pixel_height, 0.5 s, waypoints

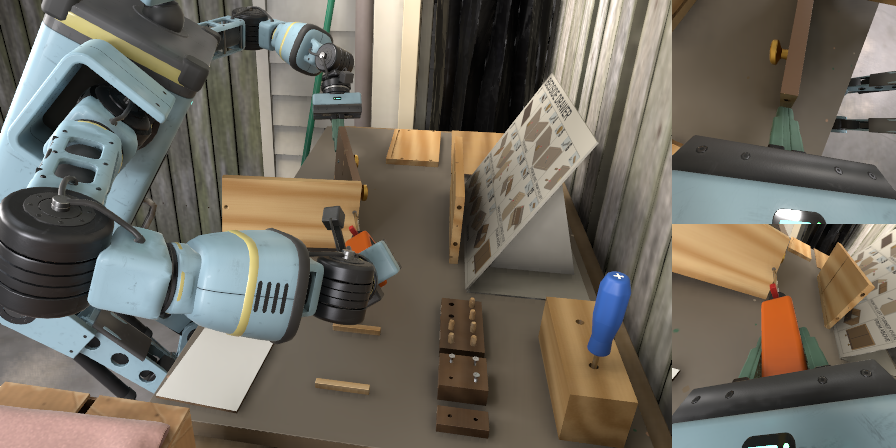R 47 460 746, 20 40 89, 84 -54 5, 42. L 6 448 1247, 5 80 -60, -100 1 -7, 0. Base. Camera 551, 0 46 89, 100 0 0

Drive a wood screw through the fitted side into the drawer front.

R364261091501497502490 L337147103498501500500 B500500500
